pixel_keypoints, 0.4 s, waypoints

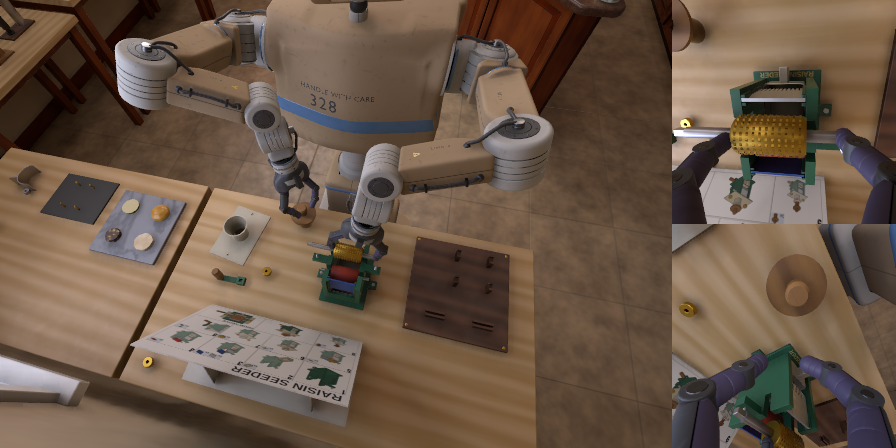R -82 -40 901, 21 63 75, 76 -58 28, 28, tips 0 -23 146, 0 22 146. L 45 65 828, -9 44 89, 97 26 -3, 91, tips 0 54 146, 0 -54 147. Base. Camera 913, -4 -47 -88

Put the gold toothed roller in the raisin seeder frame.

R454426500460484499476467501t500500500i500500500 L526508504537546504499532503t500476498i500537496 B500500500
